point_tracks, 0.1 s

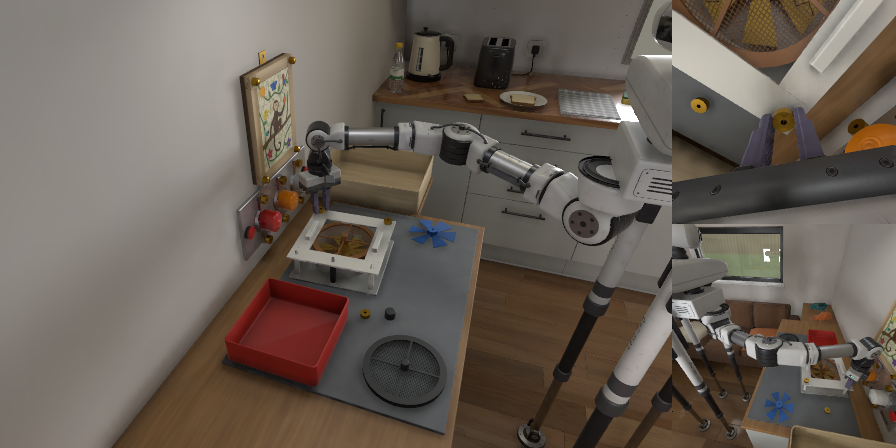R -45 -48 1293, 0 82 57, -84 31 -44, 24. Base. Camera 798, 0 -82 -57
0: (318.7, 170.1, 1.225)
1: (326.0, 204.5, 1.303)
2: (313.2, 208.8, 1.283)
base: (0.000, 0.000, 0.000)

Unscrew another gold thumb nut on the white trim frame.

0: (318.8, 170.0, 1.225)
1: (328.3, 203.7, 1.306)
2: (311.0, 209.5, 1.280)
